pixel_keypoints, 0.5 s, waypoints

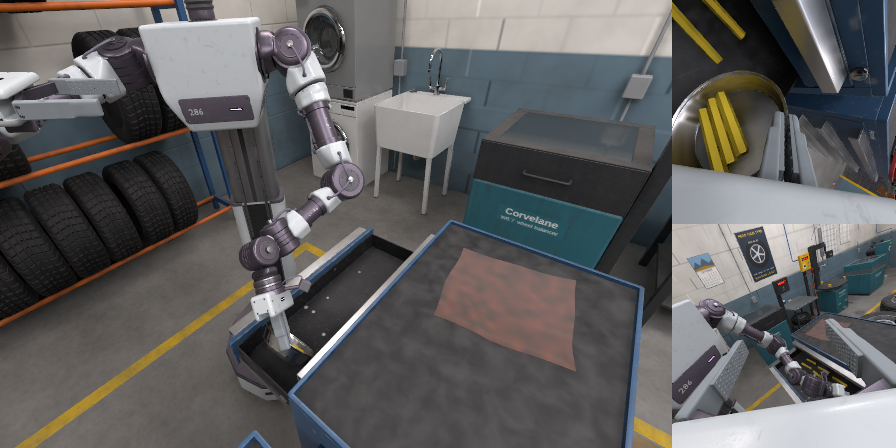R -357 -194 473, 95 -14 28, 31 59 -75, 104. L -107 284 696, 31 95 -9, -25 -1 -97, 4. Camera 768, -4 -82 -58

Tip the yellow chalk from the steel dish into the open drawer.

R169310501276293501255326501 L456588551461666524463665514
